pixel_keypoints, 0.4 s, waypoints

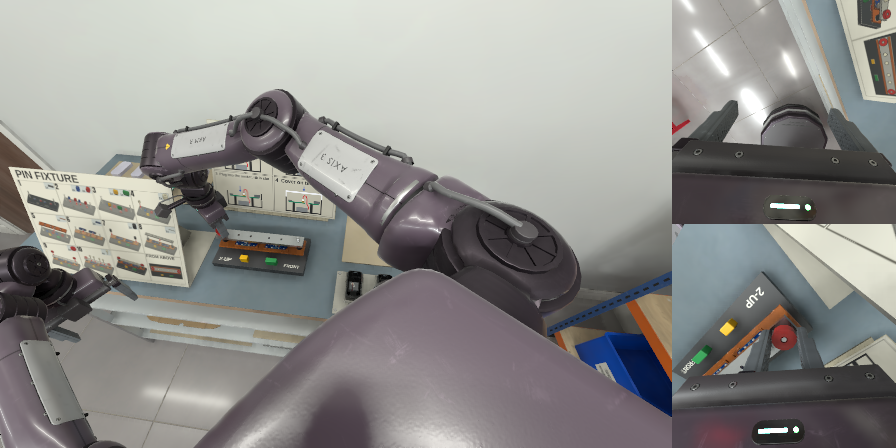R -330 15 733, 0 62 79, -71 -55 44, 31. L -514 201 569, 0 62 79, 65 -60 47, 110. Base. Head -49 52. Camera 681, 0 -62 -79

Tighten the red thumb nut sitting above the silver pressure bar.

R367463500386509509383503491 L223601500298602500236669500 B500500500
